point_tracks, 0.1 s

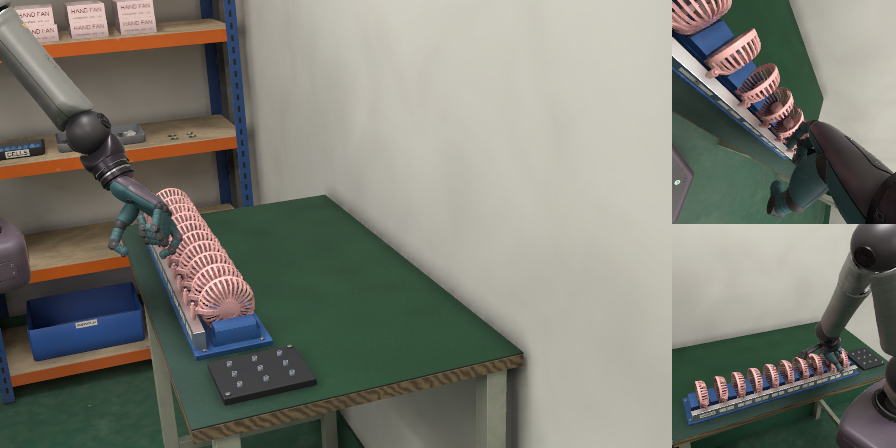R -329 57 1441, -5 97 -23, 98 9 17, 33, tips 16 14 112, 16 79 111, 6 44 74, -10 40 66, -22 39 59. Base. Camera 1408, -5 -94 -32
0: (149.8, 188.6, 1.468)
1: (126.9, 254.9, 1.437)
2: (158.4, 257.5, 1.446)
3: (0.016, 0.014, 0.112)
4: (0.016, 0.079, 0.111)
5: (0.006, 0.044, 0.074)
6: (-0.010, 0.040, 0.066)
7: (-0.022, 0.039, 0.059)
base: (0.000, 0.000, 0.000)

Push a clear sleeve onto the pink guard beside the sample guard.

0: (169.9, 190.7, 1.388)
1: (151.0, 262.2, 1.383)
2: (174.9, 264.3, 1.383)
3: (0.017, 0.026, 0.106)
4: (0.018, 0.069, 0.107)
5: (0.007, 0.043, 0.075)
